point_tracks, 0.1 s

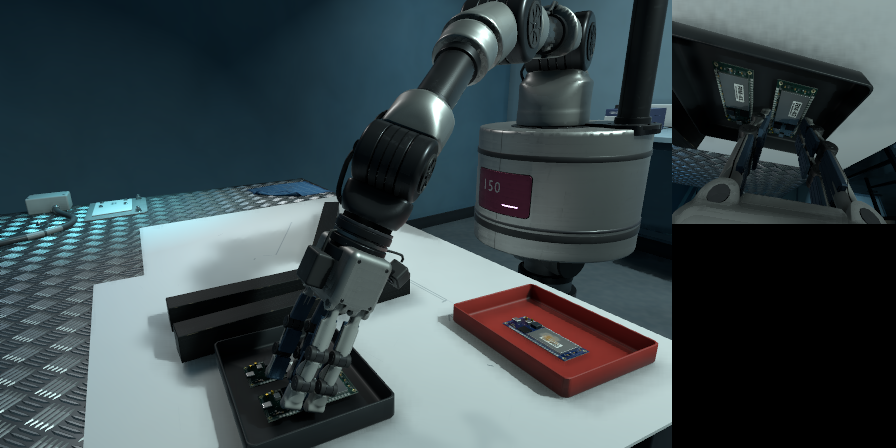R -41 169 477, -40 91 7, 41 25 -88, 44. Camera 340, -4 -96 -29
0: (341.8, 277.4, 0.468)
1: (289.0, 360.5, 0.505)
2: (308.6, 393.2, 0.449)

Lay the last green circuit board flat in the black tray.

0: (341.0, 279.6, 0.469)
1: (287.1, 359.3, 0.513)
2: (311.4, 400.0, 0.443)
